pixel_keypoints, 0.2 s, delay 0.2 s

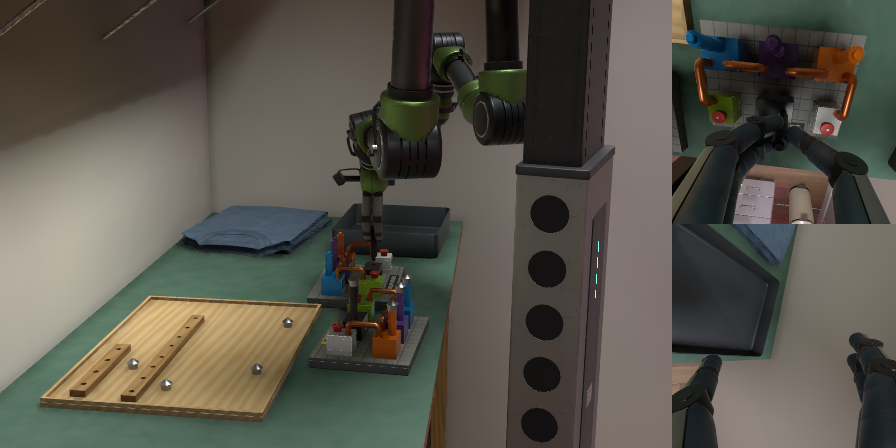R 202 -212 2374, -21 47 86, -19 -88 44, 126, tips 0 -75 146, 12 74 147, -12 74 147. L 79 19 2100, 0 98 20, 16 -20 97, 2, tips 0 11 145, 12 -9 147, -12 -8 146. Base. Camera 1481, 0 -97 -25

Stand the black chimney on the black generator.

R600319500592403500578324500t500500500i500500500m500500500 L536430500537514499535517502t500493497i500506498m500506498
